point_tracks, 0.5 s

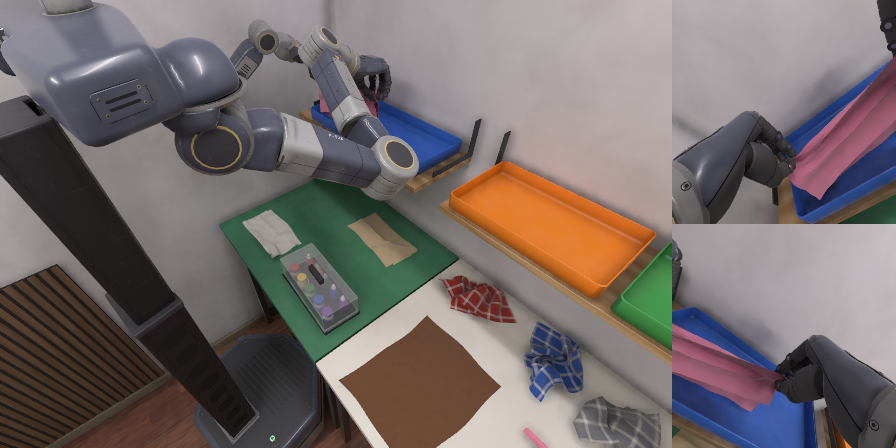R 100 -344 896, 32 51 80, 70 -70 16, 0, tips 14 38 124, 24 48 125, 3 48 126, -13 47 121, -28 49 109. L -22 -439 1043, 35 54 77, -77 63 -9, 0, tips 15 -31 123, 23 -44 124, 5 -45 124, -12 -47 122, -28 -49 109. Base. Camera 915, -6 -72 -69
0: (361.4, 51.3, 0.800)
1: (370.3, 95.2, 0.894)
2: (375.4, 90.4, 0.898)
3: (0.014, 0.038, 0.124)
4: (0.024, 0.048, 0.125)
5: (0.003, 0.048, 0.126)
6: (-0.013, 0.047, 0.121)
7: (-0.028, 0.049, 0.109)
10: (312.2, 43.4, 0.951)
11: (325.3, 82.2, 1.042)
12: (330.3, 78.3, 1.044)
13: (0.015, -0.031, 0.123)
14: (0.023, -0.044, 0.124)
15: (0.005, -0.045, 0.124)
16: (-0.012, -0.047, 0.122)
17: (-0.028, -0.049, 0.109)
base: (0.000, 0.000, 0.000)

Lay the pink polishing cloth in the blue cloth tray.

0: (369.2, 60.7, 0.828)
1: (376.0, 103.2, 0.921)
2: (381.1, 98.7, 0.925)
3: (0.017, 0.058, 0.116)
4: (0.020, 0.038, 0.120)
5: (0.004, 0.041, 0.122)
10: (320.4, 50.6, 0.977)
11: (331.1, 88.5, 1.068)
12: (336.1, 85.0, 1.070)
13: (0.017, -0.047, 0.118)
14: (0.020, -0.036, 0.119)
15: (0.005, -0.041, 0.122)
16: (-0.012, -0.047, 0.121)
17: (-0.028, -0.050, 0.109)
